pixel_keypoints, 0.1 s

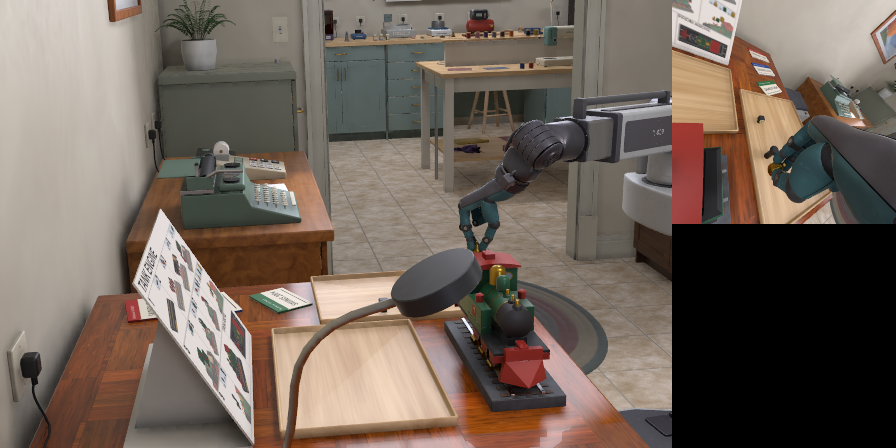R 271 38 1711, 3 96 27, -78 -14 61, 4, tips 15 38 122, 23 57 122, 7 56 123, -8 29 64, -17 31 57. Base. Camera 659, -3 -96 -26

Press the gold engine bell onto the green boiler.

R646414471649509473640507470t501505499i499497500m500496498r500500499l501500501 B500500500
